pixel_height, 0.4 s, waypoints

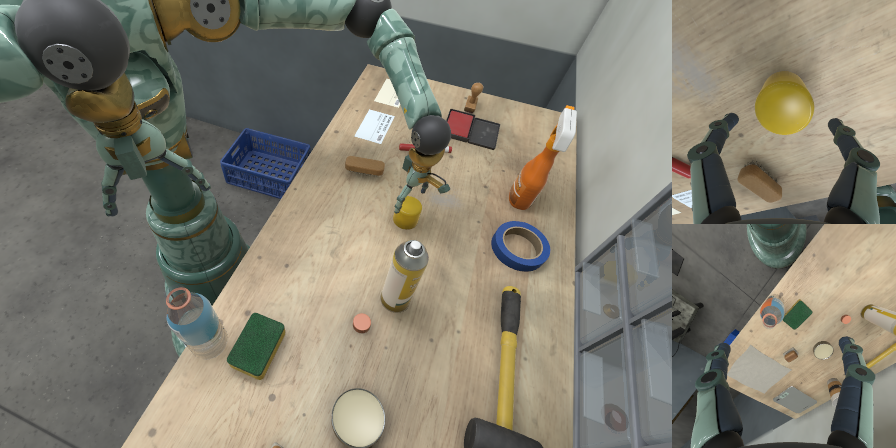R -183 317 264, 0 100 0, 92 0 40, 83, tips 0 -50 96, 0 49 97. L 180 593 502, 0 100 0, -74 0 -67, 72, tips 0 42 97, 0 -41 97. Camera 662, 3 81 59, 100 -4 0

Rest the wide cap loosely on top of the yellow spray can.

R158195345500500500500 L407207041500500500489t500495500i500505500
